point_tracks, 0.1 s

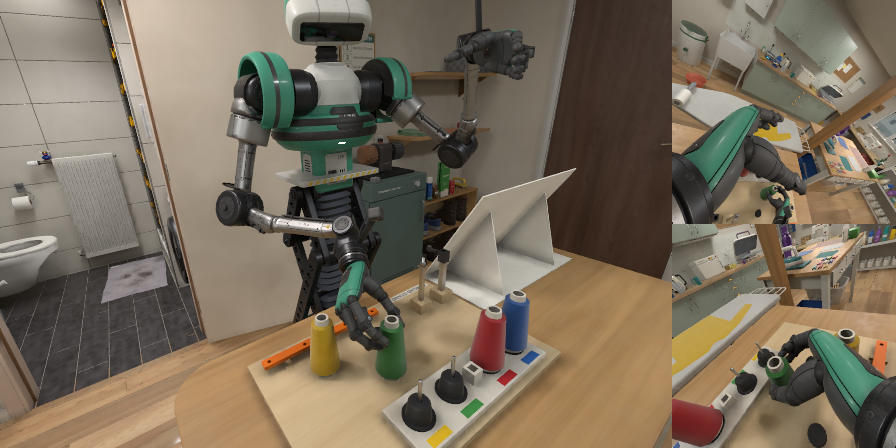R 89 183 542, 63 73 -26, -63 30 -72, 45, tips 15 16 125, 24 76 125, 6 76 125, -10 40 66, -21 40 59. L 258 -298 560, -68 54 -51, -70 -26 66, 96, tips 15 12 123, 21 -106 124, 4 -106 125, -13 -107 122, -28 -104 102. Base. Camera 464, -5 -93 -36
0: (342.3, 275.8, 0.573)
1: (396.7, 320.2, 0.565)
2: (377.1, 340.8, 0.519)
3: (0.015, 0.016, 0.125)
4: (0.024, 0.076, 0.125)
5: (0.006, 0.076, 0.125)
6: (-0.010, 0.040, 0.066)
7: (-0.021, 0.040, 0.059)
10: (508.4, 37.6, 0.621)
11: (450.3, 56.7, 0.599)
12: (516.9, 50.7, 0.522)
13: (0.015, 0.012, 0.123)
14: (0.021, -0.106, 0.124)
15: (0.004, -0.106, 0.125)
16: (-0.013, -0.107, 0.122)
17: (-0.028, -0.104, 0.102)
base: (0.000, 0.000, 0.000)

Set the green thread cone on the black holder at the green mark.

0: (342.4, 275.6, 0.573)
1: (395.6, 321.3, 0.562)
2: (378.4, 339.2, 0.522)
3: (0.015, 0.020, 0.125)
4: (0.024, 0.071, 0.125)
5: (0.006, 0.071, 0.125)
10: (508.4, 37.5, 0.621)
11: (450.3, 56.6, 0.598)
12: (516.9, 50.5, 0.522)
